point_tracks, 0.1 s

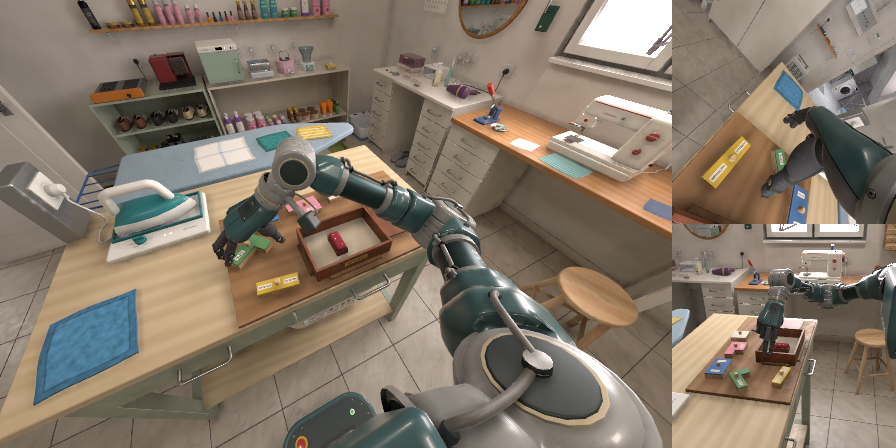R -176 54 487, -12 56 82, -88 33 -35, 96, tips 15 -12 123, 23 106 124, 6 106 125, -10 40 66, -21 39 60. Base. Head -26 48. Camera 569, 0 -66 -75
0: (241.8, 215.5, 0.388)
1: (279.6, 238.3, 0.508)
2: (226.0, 257.9, 0.467)
3: (0.015, -0.012, 0.123)
4: (0.023, 0.106, 0.124)
5: (0.006, 0.106, 0.125)
6: (-0.010, 0.040, 0.066)
7: (-0.021, 0.039, 0.060)
base: (0.000, 0.000, 0.000)
head: (-0.449, 0.842)

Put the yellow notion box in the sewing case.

0: (250.4, 217.4, 0.401)
1: (289.9, 244.4, 0.510)
2: (237.3, 263.1, 0.475)
6: (-0.009, 0.040, 0.066)
